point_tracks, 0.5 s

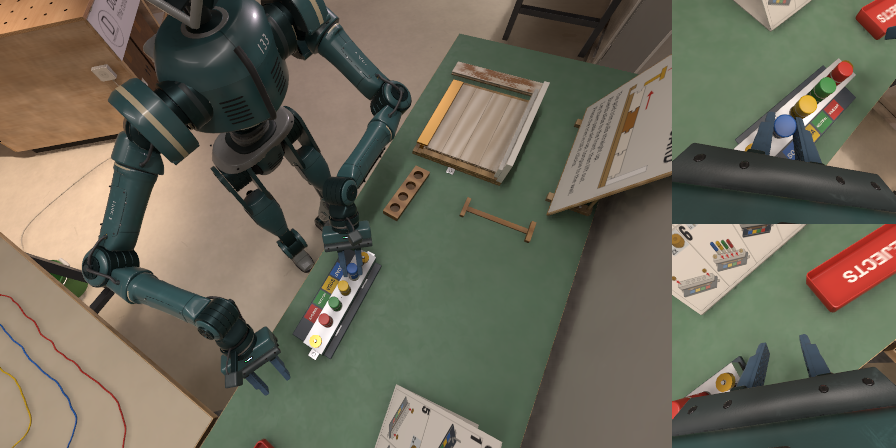R -134 345 670, 44 79 43, -83 53 -14, 43. L 41 114 755, 15 89 42, -99 14 7, 25. Base. Camera 1663, -13 -42 -90
0: (242.9, 346.3, 0.618)
1: (286.2, 371.2, 0.674)
2: (261.4, 388.7, 0.666)
10: (344.7, 226.2, 0.704)
11: (342.4, 270.4, 0.757)
12: (360.6, 268.0, 0.754)
base: (0.000, 0.000, 0.000)

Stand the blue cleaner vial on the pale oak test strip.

0: (243.0, 346.2, 0.618)
1: (286.2, 371.2, 0.674)
2: (261.4, 388.6, 0.666)
10: (345.0, 228.2, 0.717)
11: (344.7, 271.3, 0.769)
12: (358.7, 269.5, 0.767)
